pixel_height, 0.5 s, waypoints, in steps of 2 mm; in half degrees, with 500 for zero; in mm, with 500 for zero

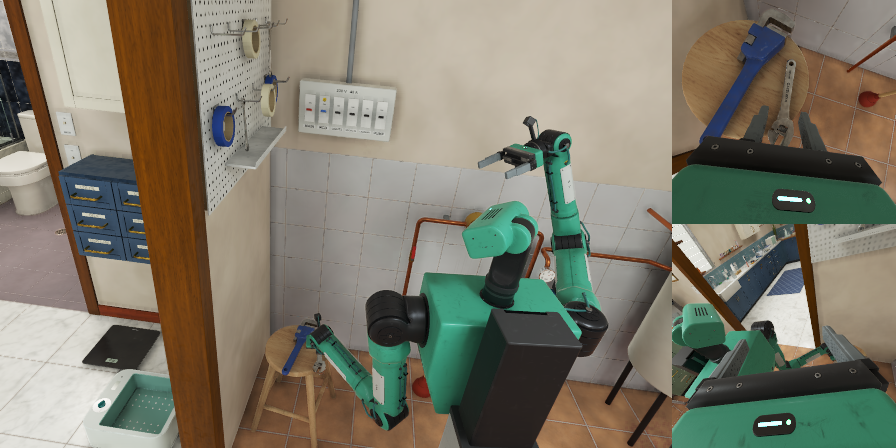R 492 404 1124, -88 34 -34, -31 13 94, 110. L 29 1286 1265, -2 82 57, 100 1 3, 45. Camera 1837, 4 48 87, 100 -8 0

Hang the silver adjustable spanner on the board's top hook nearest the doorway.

R494168716 L318352232
